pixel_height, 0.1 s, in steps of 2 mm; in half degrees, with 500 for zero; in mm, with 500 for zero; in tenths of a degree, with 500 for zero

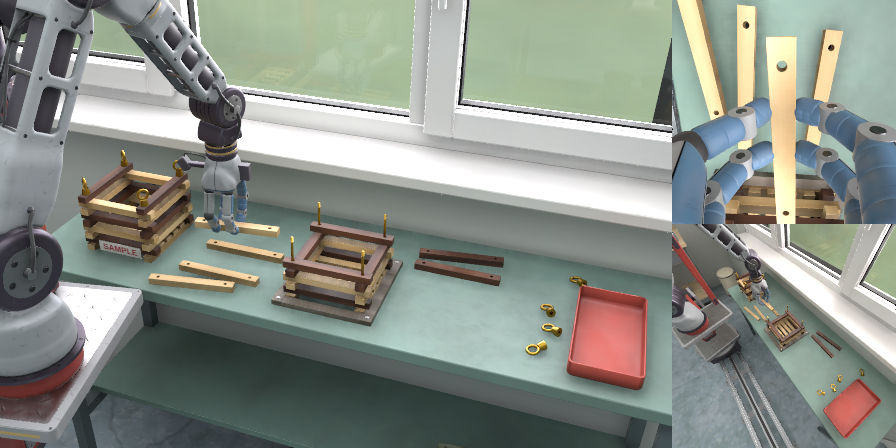R -212 765 1273, 0 100 1, 23 -1 97, 12, tips 19 -14 146, 18 14 146, -18 14 146, -18 -14 145. Base. Camera 1584, 0 52 86, 100 0 0

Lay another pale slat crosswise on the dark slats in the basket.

R240209427499464500488t500516492i500477489m500478490r500522489 B500500500
